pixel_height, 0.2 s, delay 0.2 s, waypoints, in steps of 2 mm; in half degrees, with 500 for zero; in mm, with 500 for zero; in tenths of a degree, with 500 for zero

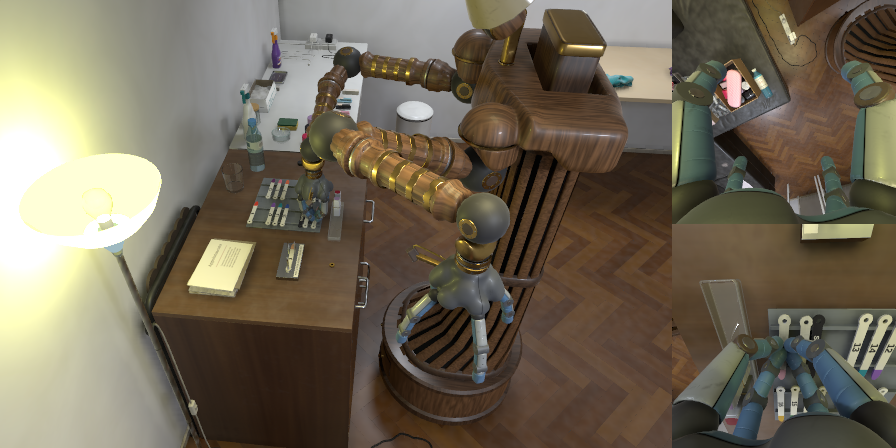R -76 1184 1369, 0 100 -1, -62 1 78, 10, tips 0 -15 180, 12 2 181, 0 14 179, -7 0 177. L 235 807 600, 0 100 0, -21 0 98, 195, tips 0 110 179, 110 0 179, 0 -110 179, -110 0 179. Base. Camera 2062, 0 67 74, 100 0 0

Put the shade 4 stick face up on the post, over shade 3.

R314213440500500499490t500509495i485499492m499490494r506500497 L454325627500501501500 B500500500
